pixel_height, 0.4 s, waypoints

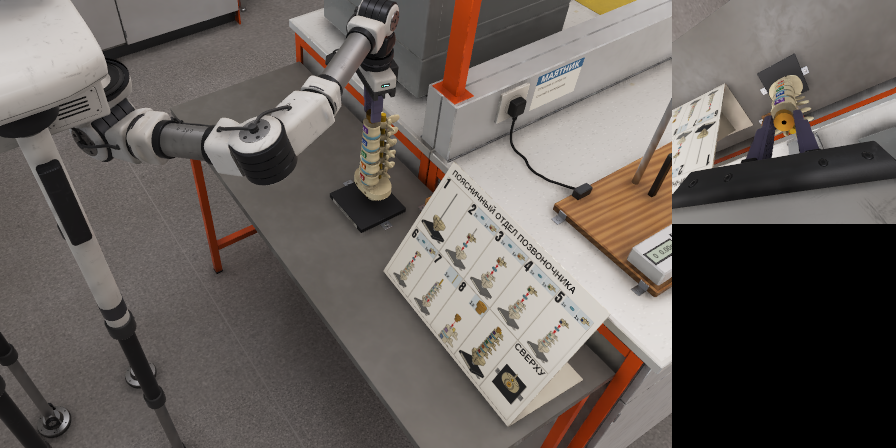R 82 884 1095, 0 100 0, -33 0 94, 27. Base. Camera 1171, 0 75 66, 100 -1 0

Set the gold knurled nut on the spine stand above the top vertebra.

R372111285500599500497 B500500500
